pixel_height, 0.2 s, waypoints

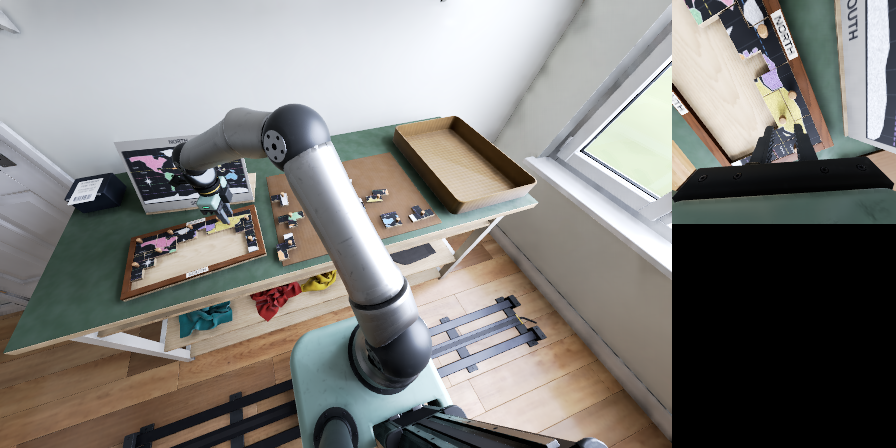R -354 567 453, 0 100 0, -2 0 100, 28. Base. Camera 631, 0 80 60, 100 0 0

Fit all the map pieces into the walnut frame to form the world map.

R238211073500491500504 B500500500
